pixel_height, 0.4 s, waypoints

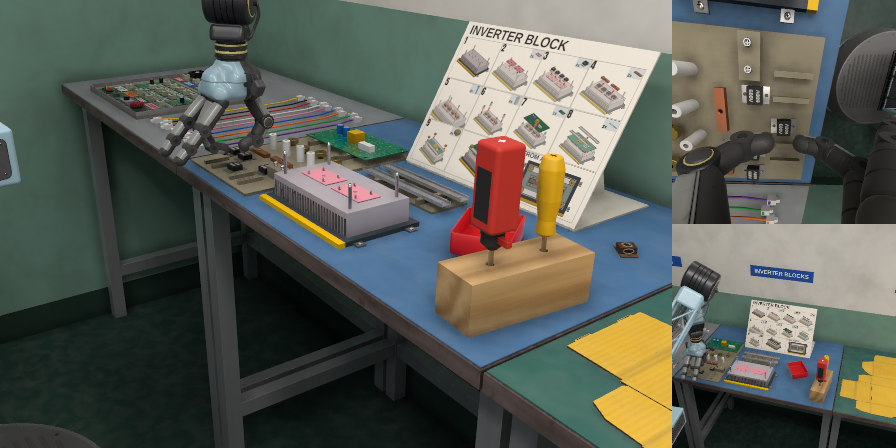R -197 419 1329, -3 100 -2, -81 -4 -58, 21, tips 0 -24 158, 30 123 159, 0 21 160, -30 125 157. Base. Camera 457, 0 40 92, 100 0 0

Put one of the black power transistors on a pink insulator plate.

R234163012500499499501t500500500i500502498m500500500r500500500 B500500500
